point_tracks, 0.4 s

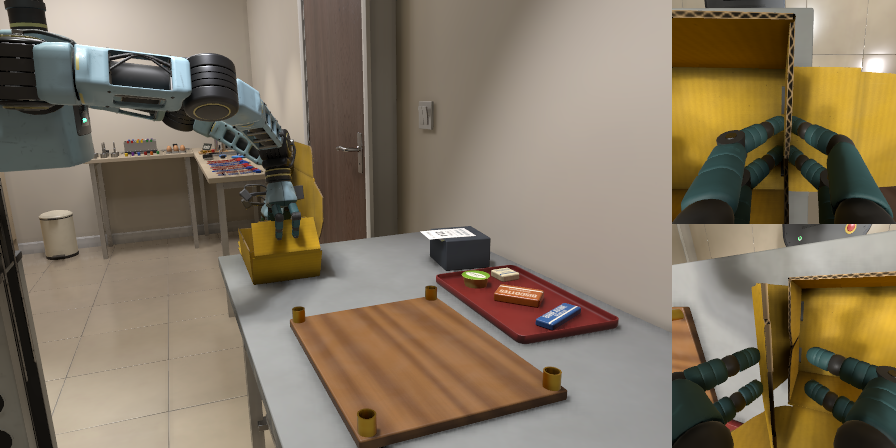R -114 39 1151, 12 99 -3, -26 6 96, 40, tips 19 -28 112, 19 28 112, -19 28 112, -19 -28 113. L -179 60 1381, -15 97 19, -29 -22 93, 0, tips 19 8 130, 19 -5 130, -19 -5 130, -19 8 130. Base. Camera 401, -4 -97 -24
0: (278.7, 187.7, 1.155)
1: (287.0, 239.7, 1.122)
2: (282.5, 240.5, 1.179)
3: (0.019, -0.028, 0.112)
4: (0.019, 0.028, 0.112)
5: (-0.019, 0.028, 0.112)
6: (-0.019, -0.028, 0.113)
10: (274.7, 201.9, 1.359)
11: (268.6, 244.1, 1.390)
12: (269.9, 246.1, 1.372)
13: (0.019, 0.008, 0.130)
14: (0.019, -0.005, 0.130)
15: (-0.019, -0.005, 0.130)
16: (-0.019, 0.008, 0.130)
base: (0.000, 0.000, 0.000)

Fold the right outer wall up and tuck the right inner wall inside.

0: (283.0, 182.8, 1.108)
1: (288.9, 239.1, 1.107)
2: (283.5, 233.0, 1.163)
3: (0.019, -0.029, 0.113)
6: (-0.019, -0.030, 0.113)
10: (274.9, 206.7, 1.363)
11: (267.5, 248.6, 1.393)
12: (268.7, 250.5, 1.375)
13: (0.018, -0.006, 0.123)
14: (0.019, 0.017, 0.117)
15: (-0.019, 0.020, 0.116)
16: (-0.019, -0.018, 0.116)
